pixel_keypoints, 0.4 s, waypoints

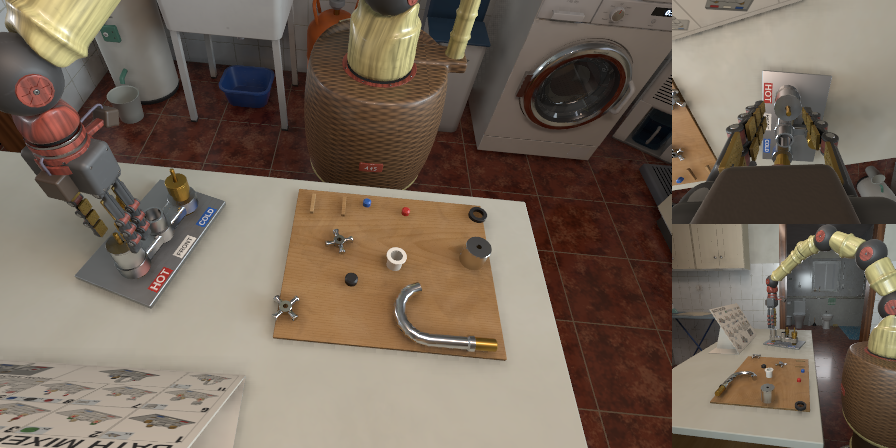R -347 10 650, -5 60 80, -97 -22 10, 57. Camera 686, 5 -60 -80

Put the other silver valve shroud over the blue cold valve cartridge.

R310409474359499478311482479
